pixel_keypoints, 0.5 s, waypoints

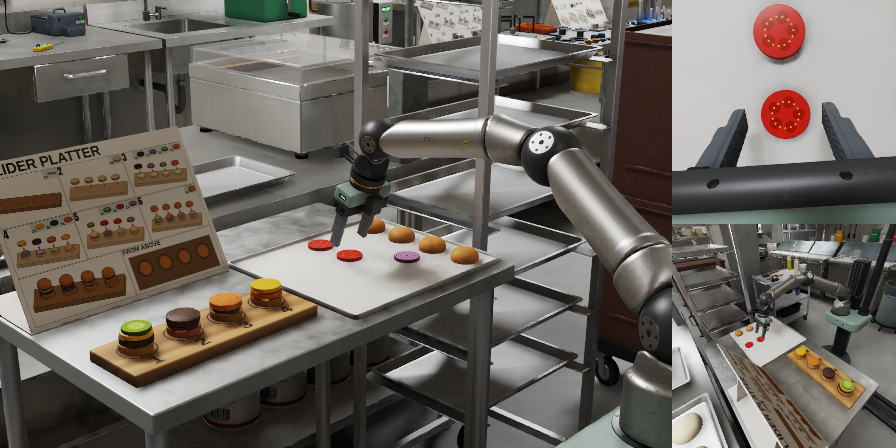R 27 22 2018, -24 81 54, 72 -23 66, 66. Camera 725, 0 -95 -32

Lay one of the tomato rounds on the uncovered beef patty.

R528464506497545506527530506
